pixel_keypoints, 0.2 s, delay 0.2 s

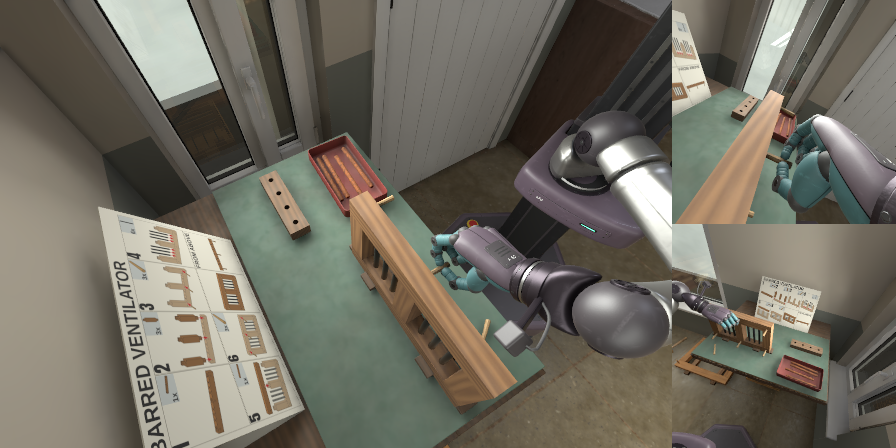R 171 70 545, -29 32 90, -42 -89 18, 0, tips 18 35 106, 19 54 108, 7 45 65, -10 42 57, -21 41 52. Base. Camera 707, -6 -52 -85

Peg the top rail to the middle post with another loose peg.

R654533497606572497598550499t500495500i500506500m500500500r500499500l500500500 B500500500
